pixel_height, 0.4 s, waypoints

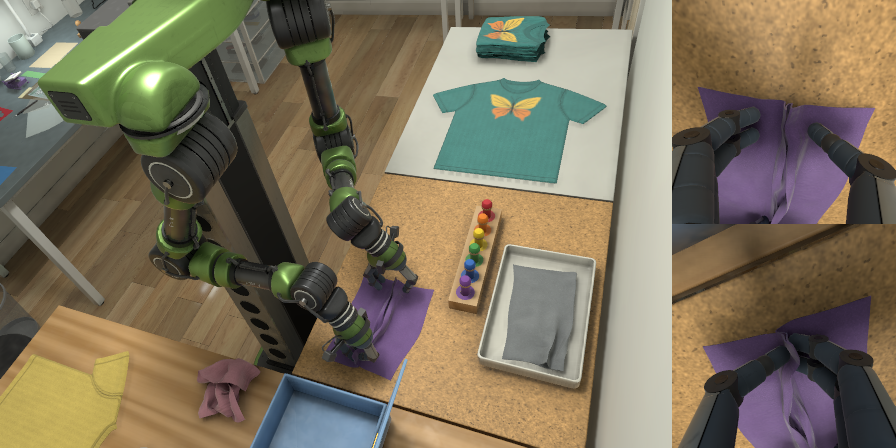R -166 1080 576, -1 100 1, -80 -1 60, 0, tips 0 -3 142, 12 13 145, -12 11 145. L -83 1072 749, 0 100 0, 92 0 -40, 48, tips 0 33 145, 12 -32 147, -12 -32 146. Camera 1096, -15 73 66, 98 20 0

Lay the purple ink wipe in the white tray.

R361355013500500500500t500504499i500492498m500495498 L391281037500500500501t500500500i500500500m500500501
